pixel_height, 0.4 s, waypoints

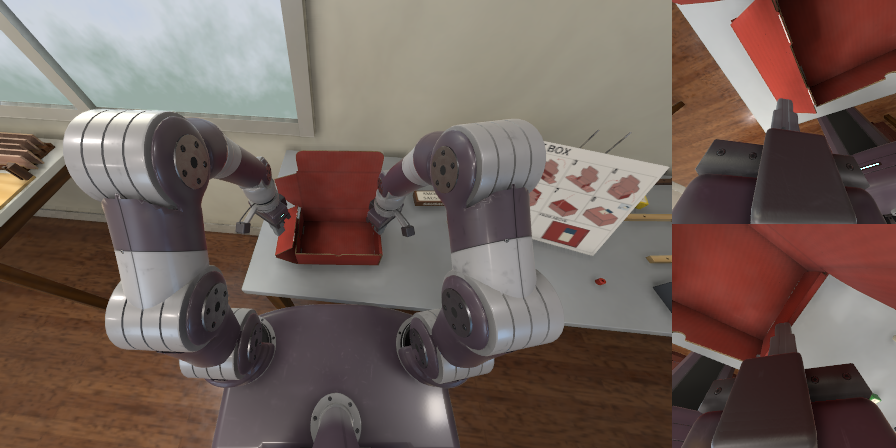R 134 620 386, 0 100 8, 75 -5 66, 0. L -165 583 359, 5 100 -2, 79 -5 -61, 0. Base. Head 0 57. Camera 714, 0 84 55, 100 0 0

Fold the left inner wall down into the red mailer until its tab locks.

R378229084500501500500 L266241086488436472501
